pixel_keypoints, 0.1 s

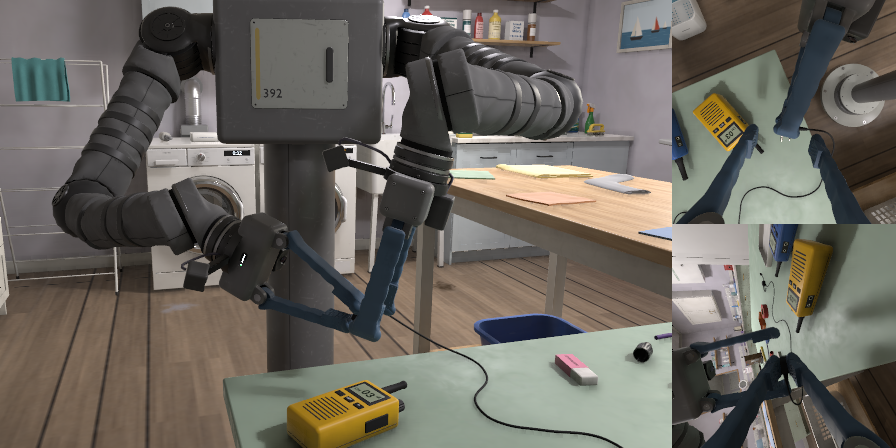R 18 101 685, 85 45 -28, -37 89 27, 8. L 45 100 676, -27 94 23, 26 -16 95, 76. Camera 322, 1 -98 -21

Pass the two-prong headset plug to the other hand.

R425555501512616501505638498 L580468463550605463544644454
